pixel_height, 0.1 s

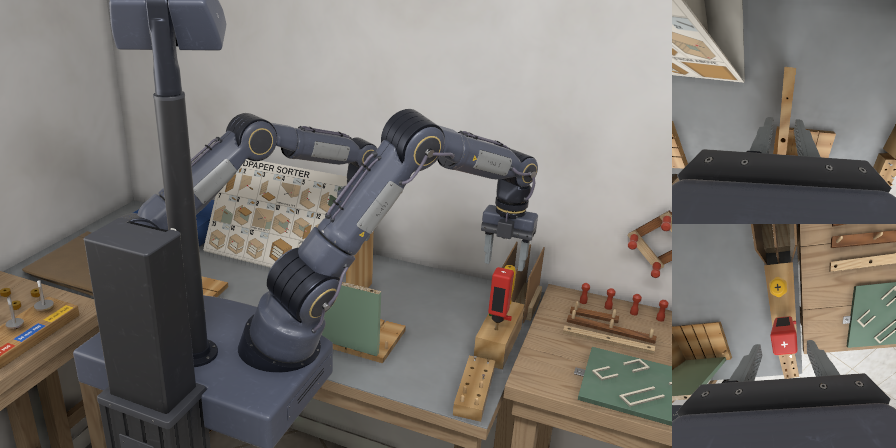R 378 766 1399, 0 100 0, 90 0 -44, 64. L 61 831 1666, 0 100 0, 90 0 -43, 30. Base. Camera 1019, 0 43 90, 100 0 0

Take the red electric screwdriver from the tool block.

R504260253500500500500 L359233188 B500500500
